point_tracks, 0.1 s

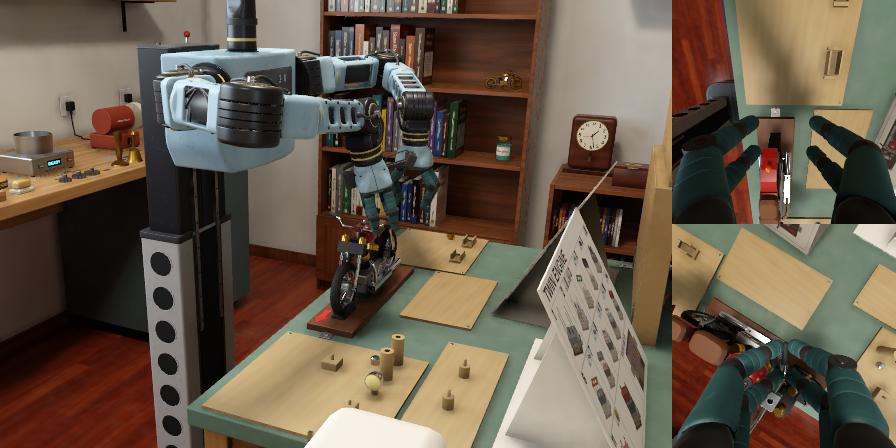R 93 0 1312, 25 89 39, 14 37 -92, 3, tips 18 -8 131, 19 12 132, -19 9 131, -19 -8 131. L 179 -56 1574, -2 96 29, 92 14 -38, 51, tips 19 34 131, 19 -34 131, -19 -34 131, -19 34 131. Base. Camera 1370, 2 -96 -29
0: (368.8, 166.6, 1.264)
1: (381.4, 220.7, 1.322)
2: (383.8, 225.0, 1.301)
3: (0.018, -0.008, 0.131)
4: (0.019, 0.012, 0.132)
5: (-0.019, 0.009, 0.131)
6: (-0.019, -0.008, 0.131)
10: (413.7, 149.0, 1.539)
11: (425.6, 201.3, 1.561)
12: (396.6, 197.6, 1.588)
13: (0.019, 0.034, 0.131)
14: (0.019, -0.034, 0.131)
15: (-0.019, -0.034, 0.131)
16: (-0.019, 0.034, 0.131)
base: (0.000, 0.000, 0.000)

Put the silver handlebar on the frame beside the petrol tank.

0: (368.9, 168.1, 1.265)
1: (381.6, 222.4, 1.322)
2: (383.7, 226.2, 1.304)
3: (0.018, -0.001, 0.129)
4: (0.019, 0.001, 0.128)
5: (-0.019, 0.001, 0.128)
6: (-0.019, -0.001, 0.128)
10: (413.7, 149.0, 1.539)
11: (425.6, 201.2, 1.561)
12: (396.5, 197.6, 1.588)
15: (-0.019, -0.035, 0.131)
